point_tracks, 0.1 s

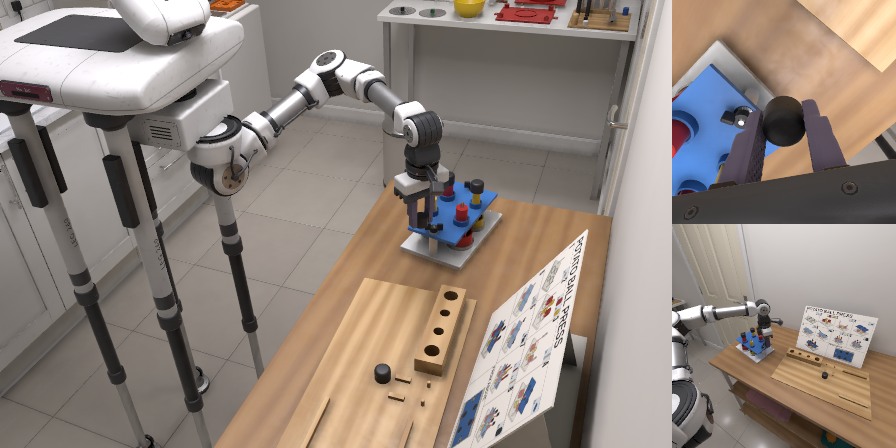R 189 -11 1413, 6 81 59, -88 32 -34, 30. Base. Camera 967, -6 -81 -58
0: (420.8, 172.1, 1.343)
1: (429.2, 214.6, 1.422)
2: (410.2, 221.7, 1.404)
base: (0.000, 0.000, 0.000)

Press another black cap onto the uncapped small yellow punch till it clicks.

0: (426.5, 150.7, 1.377)
1: (432.4, 193.9, 1.455)
2: (418.0, 199.4, 1.440)
